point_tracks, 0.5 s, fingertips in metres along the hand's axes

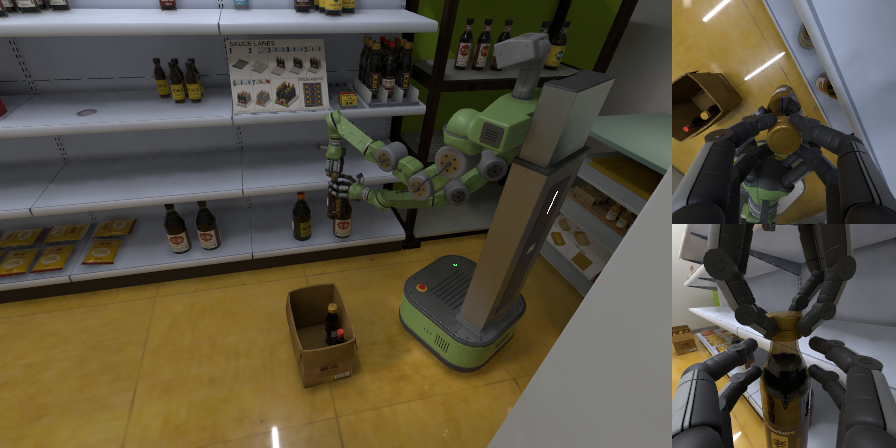R -2 -190 1691, -85 -34 41, 53 -50 69, 57, tips 18 -37 146, 18 36 147, -18 36 147, -18 -36 147. L -6 -230 1666, -2 80 60, 34 -56 76, 12, tips 20 13 144, 18 -15 145, -18 -16 145, -18 16 145. Base. Camera 1489, 3 -80 -60
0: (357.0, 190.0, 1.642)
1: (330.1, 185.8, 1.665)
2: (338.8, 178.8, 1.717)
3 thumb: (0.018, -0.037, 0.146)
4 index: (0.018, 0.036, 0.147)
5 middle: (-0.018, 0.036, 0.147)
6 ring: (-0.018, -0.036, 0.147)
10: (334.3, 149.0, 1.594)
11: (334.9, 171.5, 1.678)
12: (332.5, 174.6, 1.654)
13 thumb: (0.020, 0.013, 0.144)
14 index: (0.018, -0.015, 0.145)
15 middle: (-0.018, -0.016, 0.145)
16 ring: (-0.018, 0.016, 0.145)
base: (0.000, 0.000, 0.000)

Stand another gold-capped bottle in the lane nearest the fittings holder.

0: (356.7, 189.9, 1.643)
1: (330.6, 185.2, 1.670)
2: (337.9, 179.4, 1.714)
3 thumb: (0.018, -0.029, 0.146)
4 index: (0.018, 0.027, 0.147)
5 middle: (-0.018, 0.027, 0.147)
6 ring: (-0.018, -0.027, 0.147)
10: (334.4, 148.3, 1.592)
11: (334.5, 171.5, 1.672)
12: (333.0, 173.4, 1.657)
13 thumb: (0.018, -0.014, 0.127)
14 index: (0.018, 0.026, 0.117)
15 middle: (-0.018, 0.026, 0.116)
16 ring: (-0.018, -0.027, 0.116)
